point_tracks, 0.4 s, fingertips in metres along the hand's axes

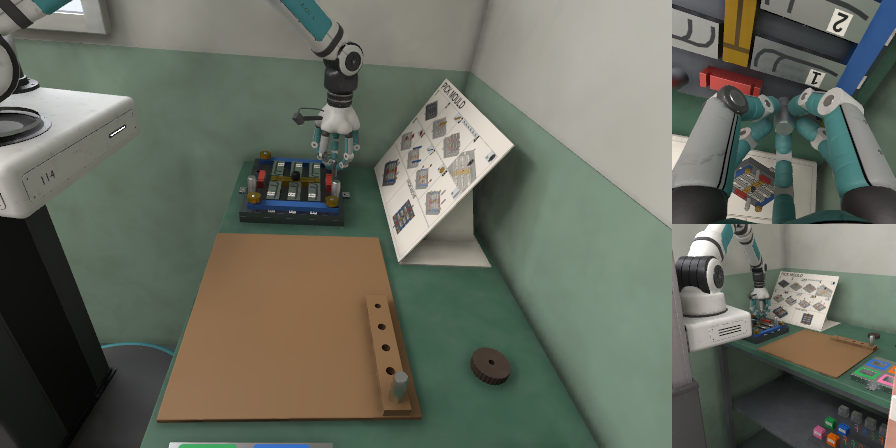R -4 -158 1008, -8 82 56, 58 -42 70, 25, tips 0 -20 145, 19 -6 145, 12 17 146, -12 17 145, -19 -6 145. Base. Camera 502, 8 -82 -56
0: (337.3, 115.1, 0.941)
1: (328.3, 163.9, 0.992)
2: (338.5, 158.4, 1.024)
3 thumb: (0.000, -0.020, 0.145)
4 index: (0.019, -0.006, 0.145)
5 middle: (0.012, 0.017, 0.146)
6 ring: (-0.012, 0.017, 0.145)
7 little: (-0.019, -0.006, 0.145)
base: (0.000, 0.000, 0.000)

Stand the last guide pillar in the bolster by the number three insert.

0: (337.5, 112.9, 0.937)
1: (328.0, 162.2, 0.988)
2: (339.0, 156.3, 1.021)
3 thumb: (0.000, -0.022, 0.146)
4 index: (0.021, -0.007, 0.146)
5 middle: (0.013, 0.018, 0.146)
6 ring: (-0.013, 0.018, 0.146)
7 little: (-0.022, -0.007, 0.147)
